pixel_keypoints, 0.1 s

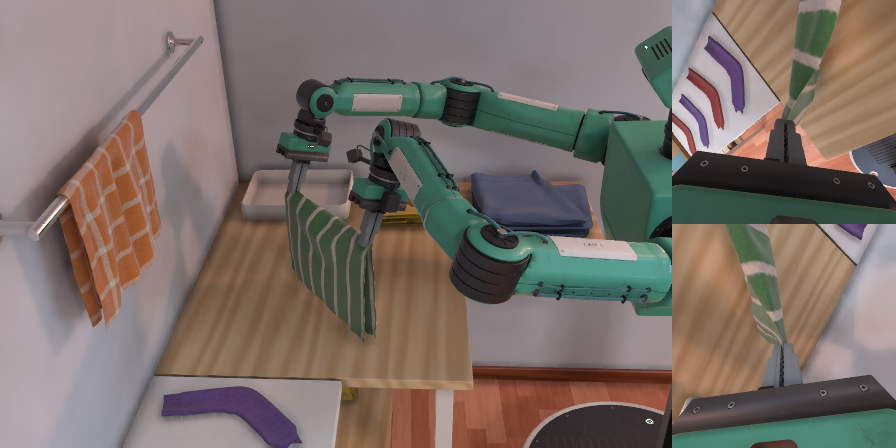R -94 -81 1635, -25 92 31, -80 -2 -60, 2. L 59 31 1430, -27 91 31, 80 3 60, 2. Base. Camera 1807, -6 -86 -51

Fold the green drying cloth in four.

R469369500459445498453445501 L546438500532522499525522501 B500500500
